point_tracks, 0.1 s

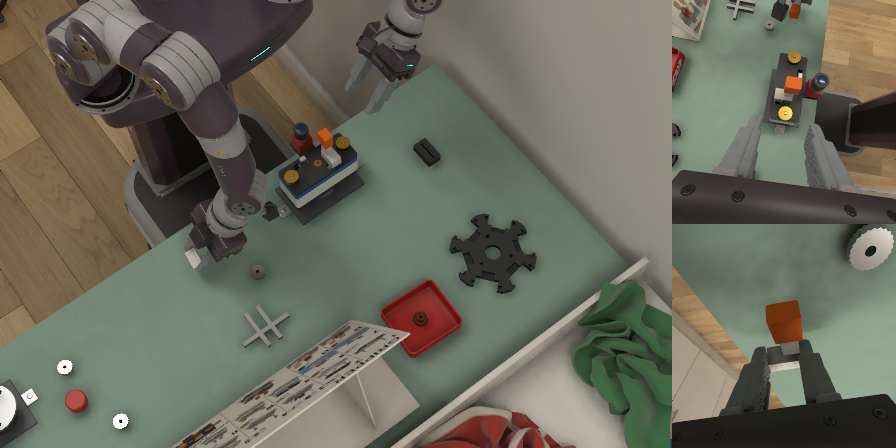R -239 54 1960, -42 48 77, 52 82 -22, 32. L 47 -217 1882, -40 67 63, -60 -71 38, 46. Base. Camera 1833, -3 -43 -90
0: (222.1, 221.1, 1.867)
1: (191.1, 241.5, 1.966)
2: (205.9, 266.2, 1.954)
10: (393.9, 38.8, 1.807)
11: (351.3, 81.0, 1.894)
12: (375.1, 107.1, 1.869)
base: (0.000, 0.000, 0.000)

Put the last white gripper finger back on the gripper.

0: (221.5, 224.7, 1.855)
1: (204.2, 238.5, 1.965)
2: (210.1, 248.2, 1.964)
10: (393.8, 38.8, 1.806)
11: (351.3, 81.0, 1.894)
12: (375.1, 107.2, 1.869)
